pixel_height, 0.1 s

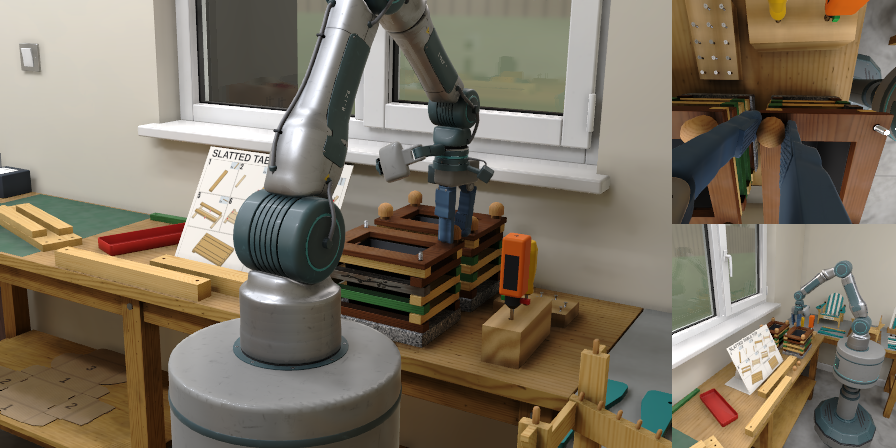R 217 464 1606, -1 100 0, -75 -1 -67, 29. Base. Camera 647, 0 27 96, 100 0 0

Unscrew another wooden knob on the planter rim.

R450234186499439500489 B500500500
